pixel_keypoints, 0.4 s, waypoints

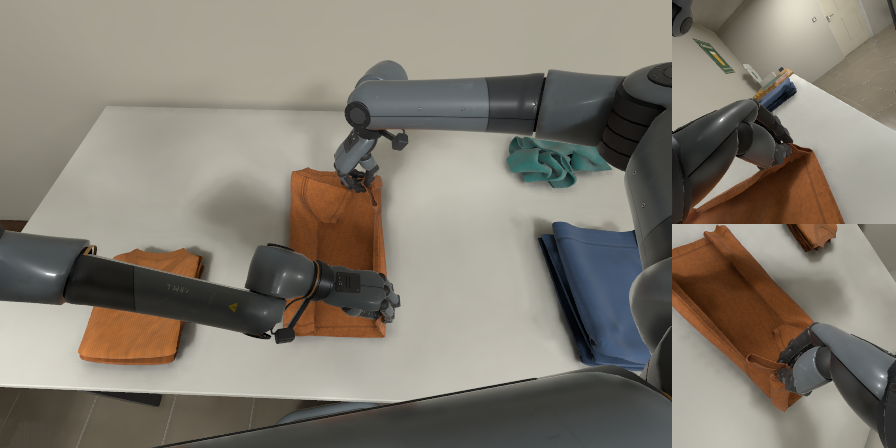R 67 -90 718, 42 44 80, -90 34 28, 0, tips 16 45 120, 25 58 124, 6 58 123, -13 53 121. L 78 165 597, 39 54 75, -92 21 33, 0, tips 17 -45 122, 24 -57 124, 6 -55 124, -13 -51 121. Base. Head -9 56. Camera 1439, 0 -56 -83

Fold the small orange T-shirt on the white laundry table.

R481398519515438510508444512t505522488i498482492m500493497r500500500 L502599515528636506539633504t504474486i498518492m500509496r500500500 B500500500 E500499
